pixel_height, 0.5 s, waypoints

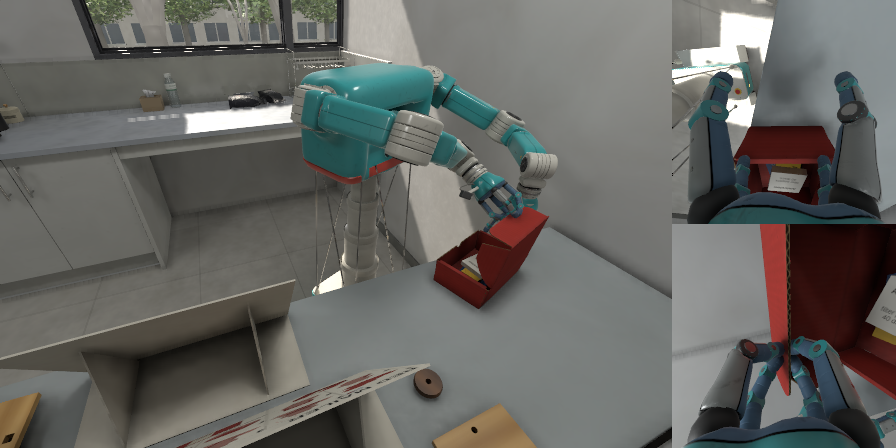R 451 416 646, 56 46 -69, 37 61 70, 6, tips 0 -8 121, 10 0 122, 0 11 121, -9 0 120. L 542 549 761, -3 100 -3, 99 3 -10, 126, tips 0 73 123, 73 0 123, 0 -73 123, -73 0 123. Base. Camera 630, 0 57 82, 100 0 0

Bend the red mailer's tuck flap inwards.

R508221189497499499512t500490501i507500499m500507499r492500501 L508233066504499495492t500499500i500500500m500525506r514500504 B500500500
